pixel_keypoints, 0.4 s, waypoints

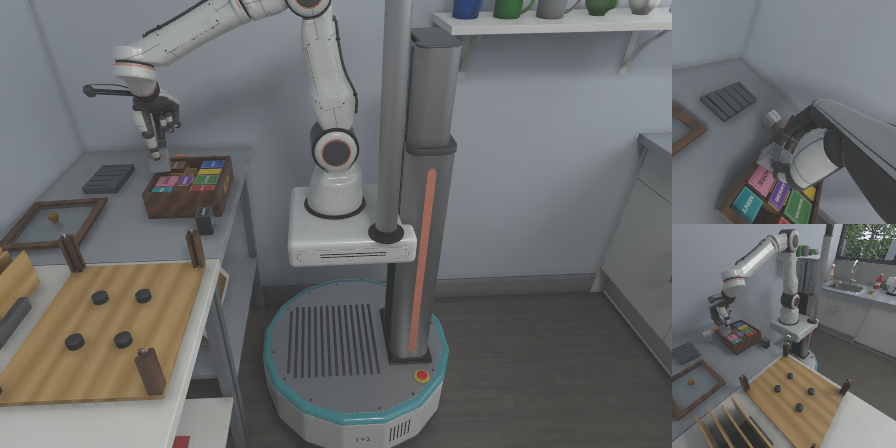R -495 -205 1233, 0 84 55, -23 -53 81, 28, tips 22 42 176, 33 91 177, 9 91 177, -14 60 80, -31 59 72. Base. Camera 1441, -1 -83 -55

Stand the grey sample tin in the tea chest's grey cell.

R320323524329389529332382519t501519495i499491498m499490496r500500500l501500500 B500500500
